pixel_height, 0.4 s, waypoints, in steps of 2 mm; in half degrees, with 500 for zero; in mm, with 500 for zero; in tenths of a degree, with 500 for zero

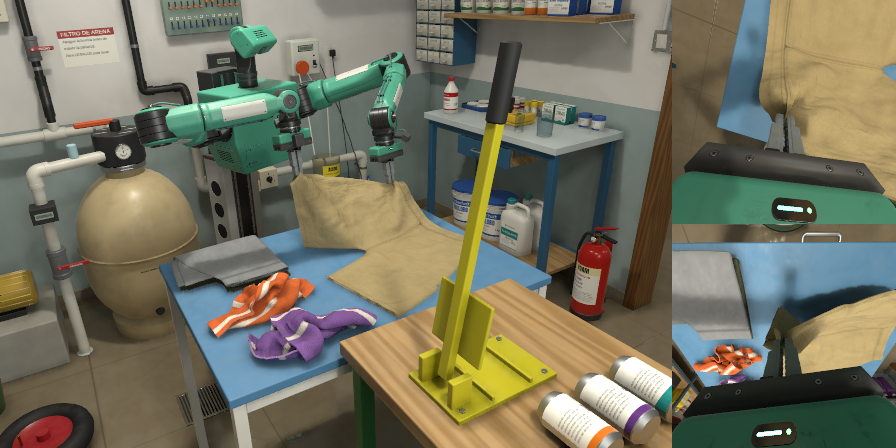R -143 512 1553, 10 99 -12, 79 0 62, 5. L 152 616 1727, 11 98 -13, -79 1 -62, 4. Base. Camera 1586, -2 41 91, 100 5 0

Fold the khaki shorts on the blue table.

R306164553501500501495 L394175495502500501496 B500500500
